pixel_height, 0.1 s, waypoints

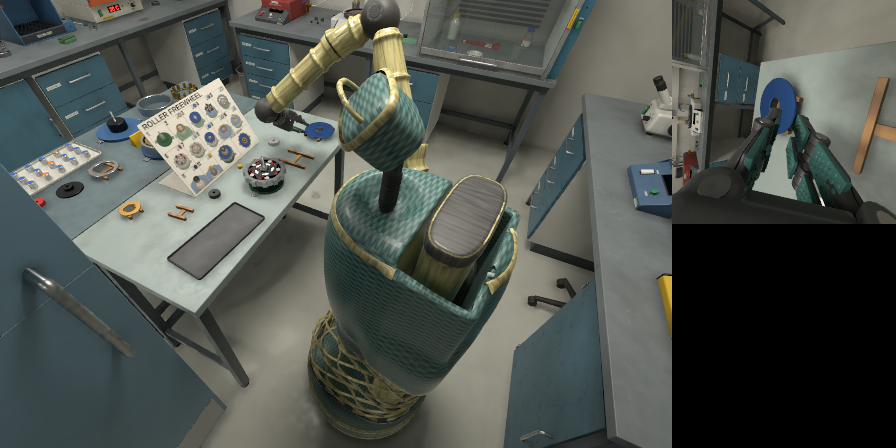R -139 727 1231, 45 63 63, -37 77 -51, 19. Base. Camera 837, 1 74 68, 100 -2 0

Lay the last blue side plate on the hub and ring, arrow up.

R302125103500500500501 B500500500
